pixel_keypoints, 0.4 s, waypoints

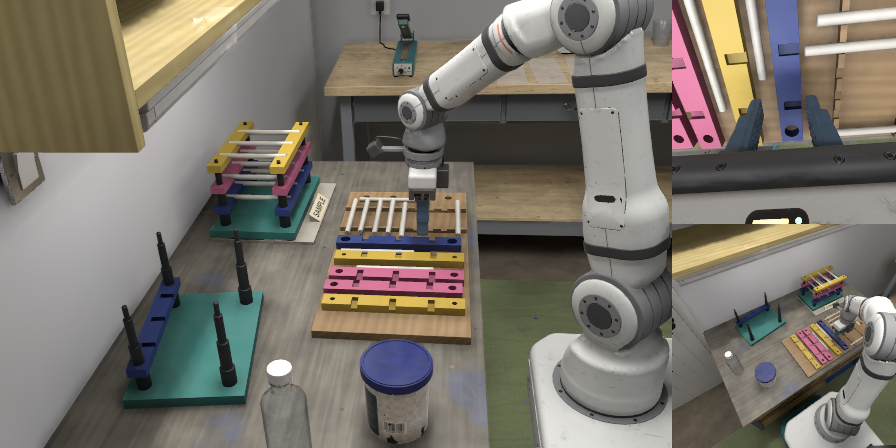R 162 -3 1286, 6 87 48, 15 -48 86, 41. Base. Camera 706, -6 -87 -49

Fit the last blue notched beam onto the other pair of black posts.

R586406503585506504586482503 B500500500
